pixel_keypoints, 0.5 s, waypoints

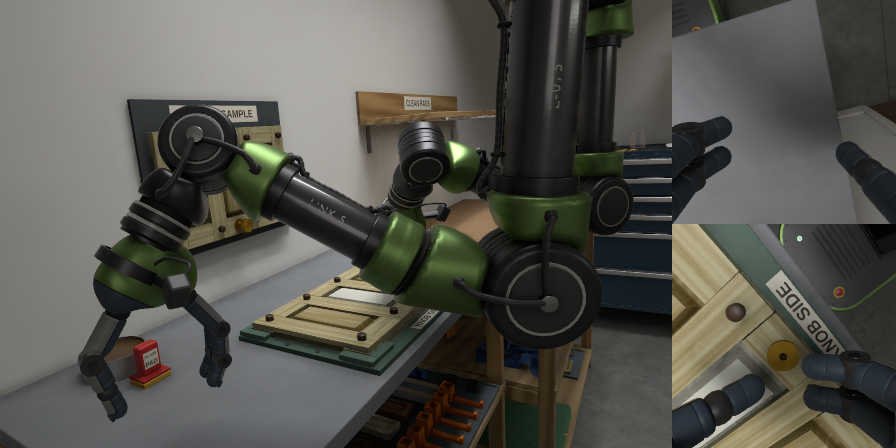R 126 102 794, 9 98 19, 36 15 -92, 23, tips 0 -21 130, 12 19 131, -12 19 132. L -170 160 452, 8 98 19, -81 18 -56, 74, tips 0 46 146, 12 -45 147, -12 -45 146. Base. Camera 320, -9 -98 -19

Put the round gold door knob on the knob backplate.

R566485500551570556593603437t500446516i500555515m500554515 L311565500277766497378711503t500500500i500500500m500500501 B500500500
